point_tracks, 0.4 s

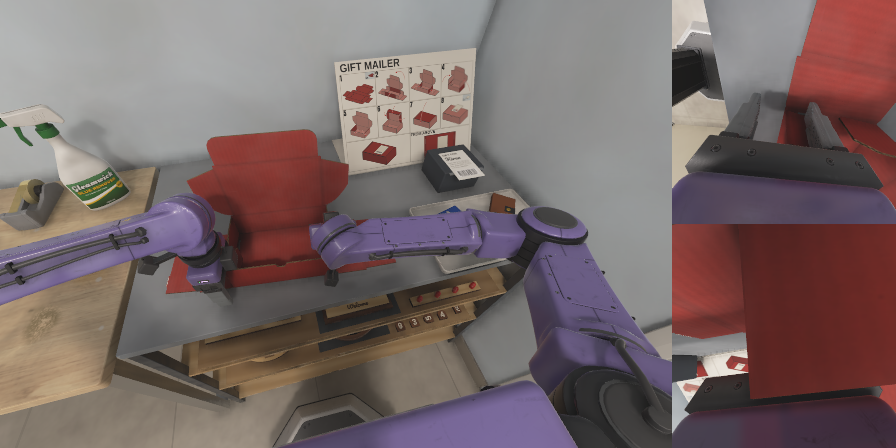R -17 12 657, -11 -9 99, -99 12 -10, 7. L -232 129 568, 0 63 77, -16 -76 62, 62. Base. Head -12 51. Camera 547, 0 -63 -78
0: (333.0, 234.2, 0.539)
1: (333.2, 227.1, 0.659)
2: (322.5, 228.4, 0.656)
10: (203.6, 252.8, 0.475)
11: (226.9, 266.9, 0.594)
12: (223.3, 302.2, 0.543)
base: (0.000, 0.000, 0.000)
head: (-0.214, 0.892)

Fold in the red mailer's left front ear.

0: (333.0, 235.1, 0.541)
1: (331.9, 227.6, 0.661)
2: (323.7, 228.7, 0.658)
10: (229.0, 246.7, 0.484)
11: (246.4, 271.4, 0.587)
12: (245.8, 285.0, 0.567)
head: (-0.212, 0.892)
